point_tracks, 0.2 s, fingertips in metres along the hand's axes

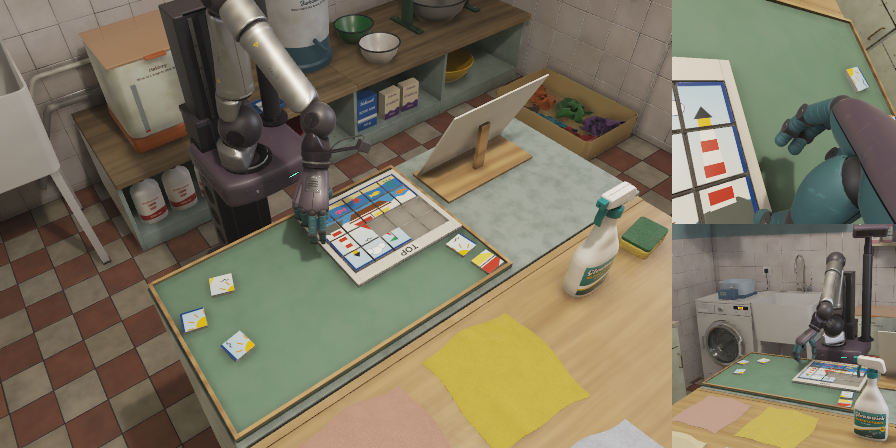R -31 6 1241, 5 68 73, -16 73 -67, 58, tips 14 10 124, 24 83 125, 7 83 125, -10 40 66, -21 39 60. Base. Camera 950, -5 -71 -70
0: (317.2, 186.7, 1.154)
1: (324.4, 213.5, 1.267)
2: (318.1, 238.8, 1.215)
3 thumb: (0.014, 0.010, 0.124)
4 index: (0.024, 0.083, 0.125)
5 middle: (0.007, 0.083, 0.125)
6 ring: (-0.010, 0.040, 0.066)
7 little: (-0.021, 0.039, 0.060)
base: (0.000, 0.000, 0.000)

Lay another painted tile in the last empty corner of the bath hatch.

0: (284.8, 203.2, 1.123)
1: (299.2, 230.9, 1.233)
2: (282.8, 255.6, 1.184)
5 middle: (0.006, 0.083, 0.125)
